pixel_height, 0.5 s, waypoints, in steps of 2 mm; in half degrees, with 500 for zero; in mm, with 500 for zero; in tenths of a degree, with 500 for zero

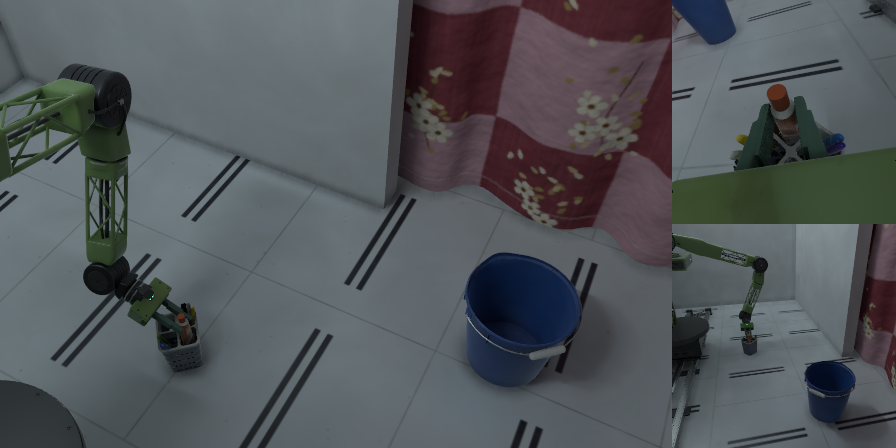R -385 1439 942, 82 44 -37, -40 -3 -92, 27. Base. Camera 1615, 0 74 67, 100 0 0

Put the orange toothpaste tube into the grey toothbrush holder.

R188332072500500500493
